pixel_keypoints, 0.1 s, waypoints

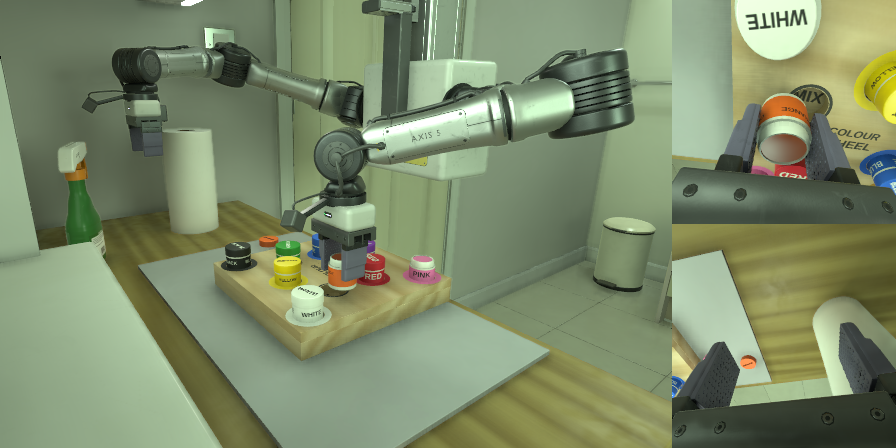R -423 -170 985, -1 96 29, -59 -24 77, 94. L 10 65 683, 0 96 29, -60 -23 77, 42. Base. Camera 366, 1 -96 -29

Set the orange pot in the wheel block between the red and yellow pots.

R305302500 L497449537487550531507565540 B500500500
